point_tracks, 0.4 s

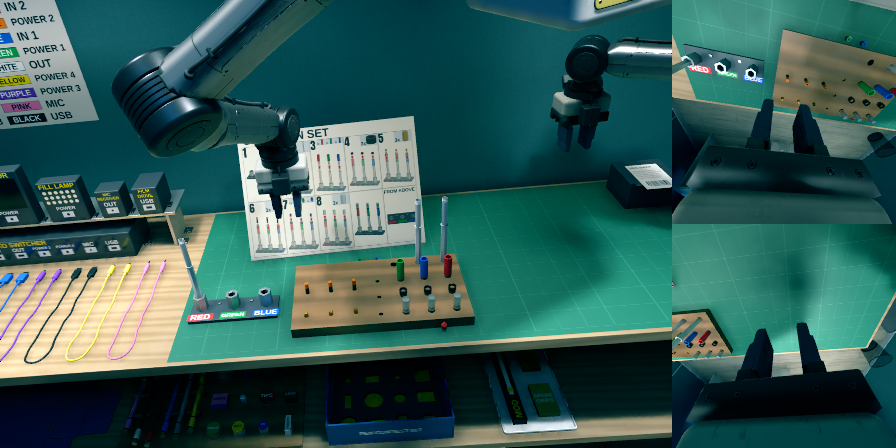R 495 -171 1098, 10 82 56, 99 -13 2, 32. L -94 -32 1041, 9 82 56, 100 -9 -4, 27. Base. Camera 770, -9 -82 -56
0: (583.0, 84.6, 1.031)
1: (560.9, 142.2, 1.097)
2: (585.7, 139.0, 1.099)
10: (278.0, 152.1, 0.974)
11: (299.3, 205.8, 1.040)
12: (275.4, 208.0, 1.042)
base: (0.000, 0.000, 0.000)

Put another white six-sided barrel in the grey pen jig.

0: (583.0, 84.6, 1.031)
1: (560.9, 142.2, 1.098)
2: (585.7, 139.0, 1.099)
10: (334.6, 141.6, 0.983)
11: (352.1, 195.5, 1.050)
12: (328.3, 197.5, 1.052)
